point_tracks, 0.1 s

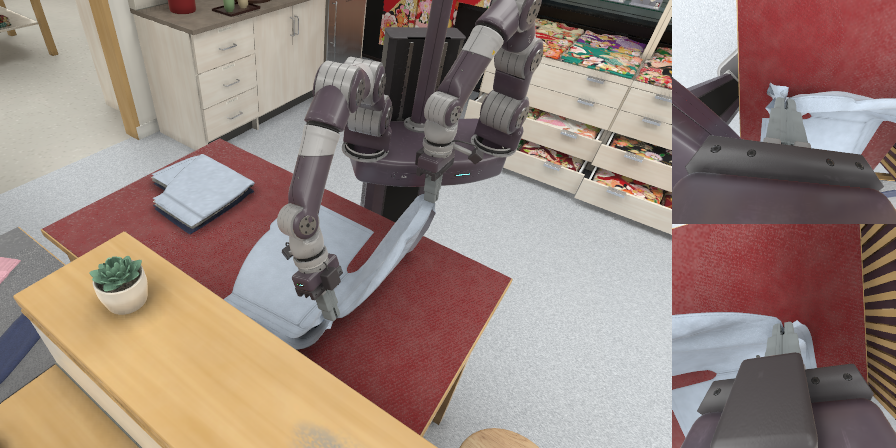R -11 188 953, 27 86 43, -60 50 -62, 4. L 234 -69 1101, 2 79 61, -61 49 -62, 3. Base. Camera 907, 5 -76 -65
0: (313.2, 264.9, 0.901)
1: (333.2, 307.8, 0.960)
2: (326.4, 314.8, 0.945)
10: (436.3, 151.3, 1.028)
11: (428.2, 196.9, 1.094)
12: (432.6, 192.7, 1.108)
base: (0.000, 0.000, 0.000)

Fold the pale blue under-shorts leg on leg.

0: (310.4, 262.4, 0.902)
1: (331.8, 305.2, 0.960)
2: (324.4, 312.8, 0.944)
10: (432.7, 147.9, 1.028)
11: (424.6, 193.8, 1.094)
12: (429.5, 189.1, 1.110)
